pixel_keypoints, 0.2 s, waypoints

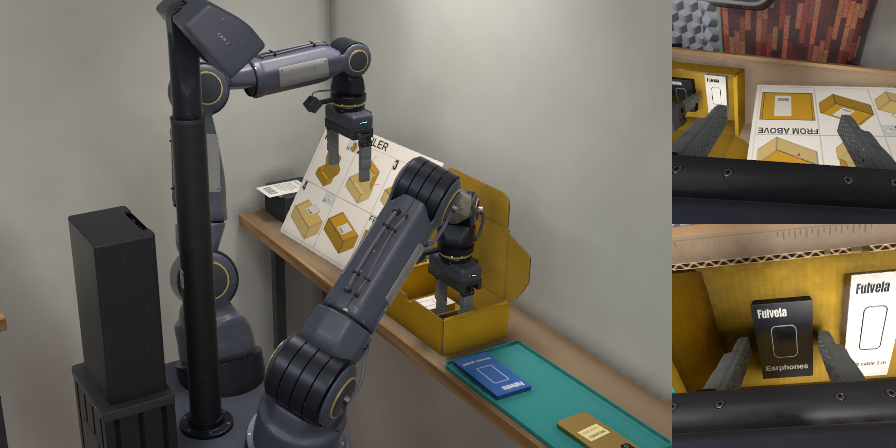R 227 176 1962, 1 92 38, -49 -33 81, 67. L 25 -115 2031, 0 93 38, -50 -32 80, 110. Base. Camera 939, -1 -93 -38

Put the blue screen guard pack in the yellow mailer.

R618520491 L512327500496400500528427500 B500500500
